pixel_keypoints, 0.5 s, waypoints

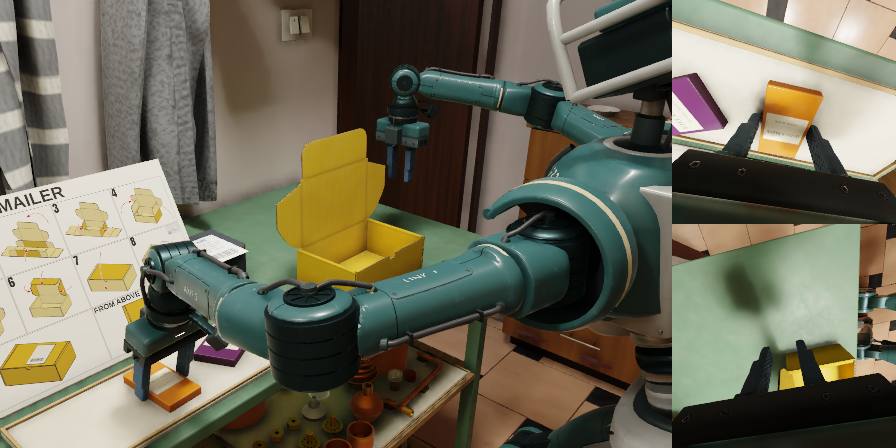R 145 -112 1419, -1 93 38, 77 25 -59, 33. L -255 228 929, -21 83 51, -62 29 -73, 62. Base. Camera 1359, 2 -92 -38

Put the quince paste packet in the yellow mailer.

R565346500553421500572428500 L334616493307726497347694490
